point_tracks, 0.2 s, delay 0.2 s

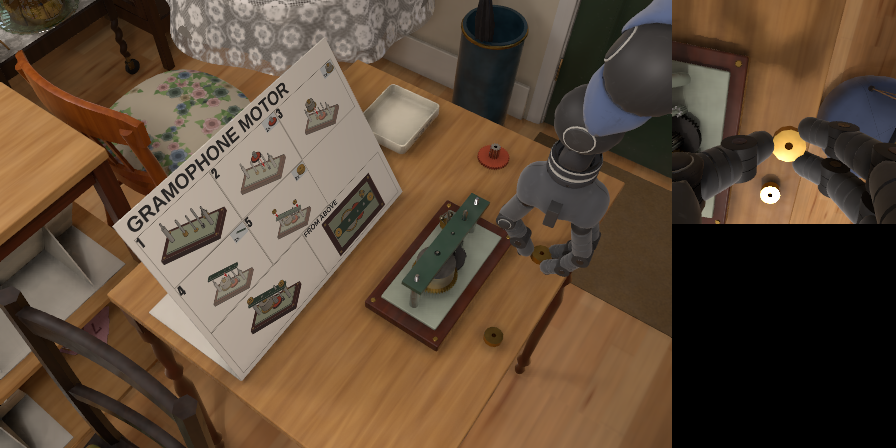R 290 38 922, 4 58 82, 87 38 -31, 16, tips 0 -19 177, 15 21 178, -15 18 178. Base. Camera 882, -4 -58 -81
0: (558.9, 198.1, 0.824)
1: (526.5, 244.4, 0.928)
2: (551.2, 254.3, 0.917)
3: (0.000, -0.019, 0.177)
4: (0.015, 0.021, 0.178)
5: (-0.015, 0.018, 0.178)
base: (0.000, 0.000, 0.000)

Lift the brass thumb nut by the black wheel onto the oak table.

0: (547.0, 229.5, 0.880)
1: (522.4, 272.3, 0.981)
2: (536.2, 277.5, 0.974)
3: (0.000, -0.009, 0.173)
4: (0.015, 0.011, 0.175)
5: (-0.015, 0.012, 0.175)
